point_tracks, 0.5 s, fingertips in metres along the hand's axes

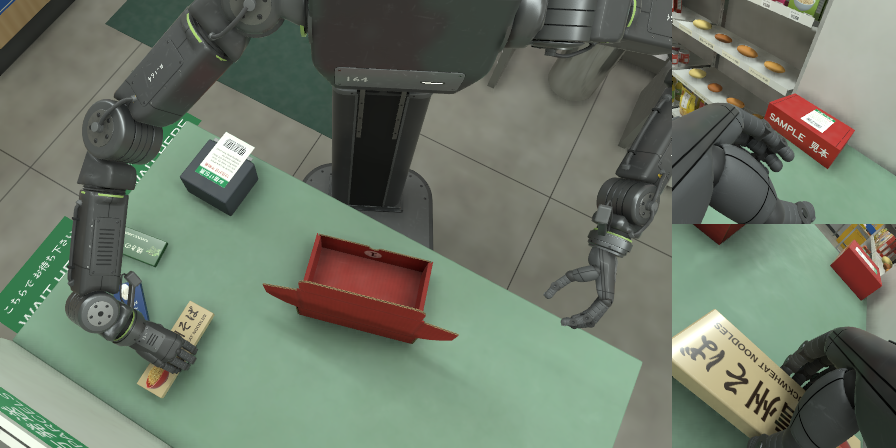R -306 236 1020, 1 39 92, 90 40 -18, 50, tips 13 8 105, 18 71 106, 3 71 105, -11 71 102, -23 67 92. L 365 135 863, -79 52 33, -43 -85 32, 36, tips 13 -15 105, 18 -64 106, 4 -64 105, -10 -64 102, -23 -66 92. Base. Camera 1080, 1 -37 -93
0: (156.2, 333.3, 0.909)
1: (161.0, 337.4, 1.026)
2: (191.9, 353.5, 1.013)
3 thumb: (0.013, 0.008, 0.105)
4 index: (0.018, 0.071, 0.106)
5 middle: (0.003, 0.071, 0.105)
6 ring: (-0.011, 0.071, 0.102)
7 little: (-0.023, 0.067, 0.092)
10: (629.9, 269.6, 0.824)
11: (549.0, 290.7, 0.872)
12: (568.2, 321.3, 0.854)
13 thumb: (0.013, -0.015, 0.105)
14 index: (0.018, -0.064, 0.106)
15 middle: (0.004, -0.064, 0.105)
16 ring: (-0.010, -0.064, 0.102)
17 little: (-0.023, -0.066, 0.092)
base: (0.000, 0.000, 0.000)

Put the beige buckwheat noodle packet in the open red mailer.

0: (145.6, 314.1, 0.846)
1: (156.1, 322.4, 0.962)
2: (182.1, 335.4, 0.952)
3 thumb: (0.012, 0.028, 0.102)
4 index: (0.018, 0.062, 0.105)
5 middle: (0.003, 0.063, 0.104)
6 ring: (-0.010, 0.069, 0.102)
10: (629.9, 269.0, 0.824)
11: (549.0, 290.2, 0.872)
12: (568.3, 320.8, 0.854)
15 middle: (0.004, -0.063, 0.105)
16 ring: (-0.010, -0.065, 0.102)
